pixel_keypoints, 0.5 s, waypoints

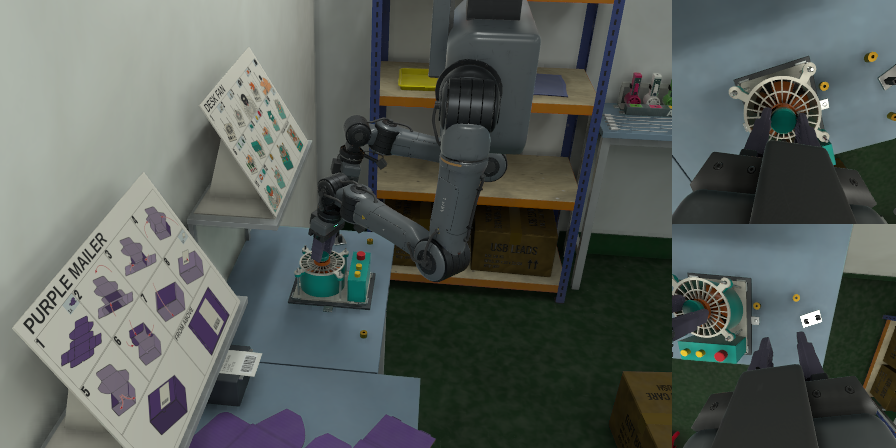R 14 -72 1979, -21 85 48, -12 -51 85, 36. L -38 75 1865, -17 78 60, 58 -42 70, 36. Base. Camera 1134, 0 -86 -51

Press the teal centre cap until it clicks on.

R513404500 L492488500493532503478550497 B500500500
